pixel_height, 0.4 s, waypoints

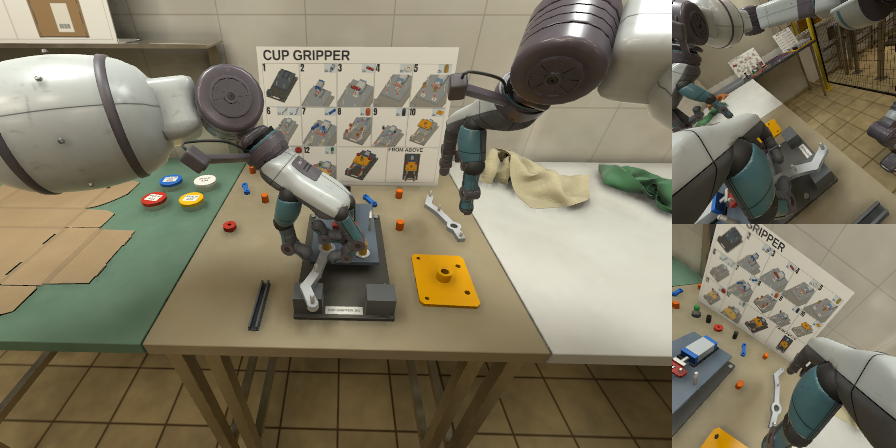R 208 266 474, 0 100 0, 0 0 100, 70, tips 22 -1 154, 22 124 155, 9 55 93. L -23 333 356, 3 100 -9, -98 5 20, 12, tips 24 -36 133, 26 -81 135, 9 -55 93. Base. Camera 391, 0 60 80, 100 0 0

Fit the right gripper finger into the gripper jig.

R454187111500523501477t500515496i500482499m499500500 L279236113504485502500t500501500i500500500m500500500
